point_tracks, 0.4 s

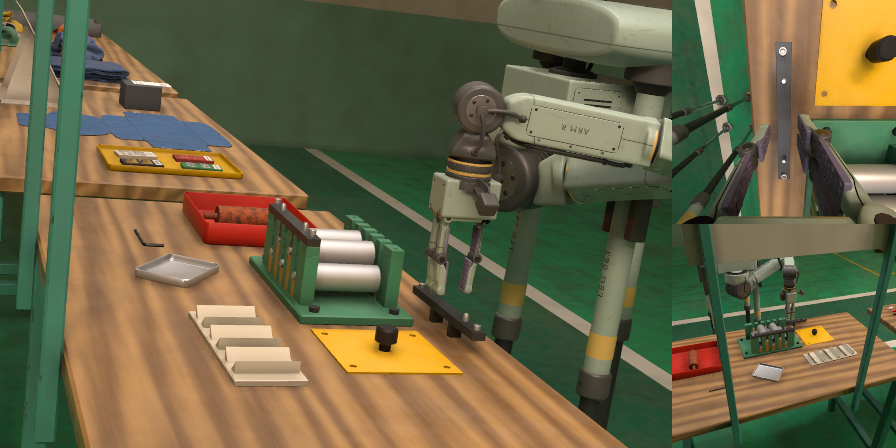R 164 78 1590, -13 97 22, -94 -5 -33, 34. Base. Camera 474, 13 -97 -22
0: (463.8, 195.6, 1.564)
1: (468.0, 278.5, 1.599)
2: (433.5, 277.2, 1.581)
base: (0.000, 0.000, 0.000)

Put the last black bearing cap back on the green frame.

0: (462.1, 204.8, 1.567)
1: (466.3, 287.3, 1.602)
2: (432.0, 286.1, 1.584)
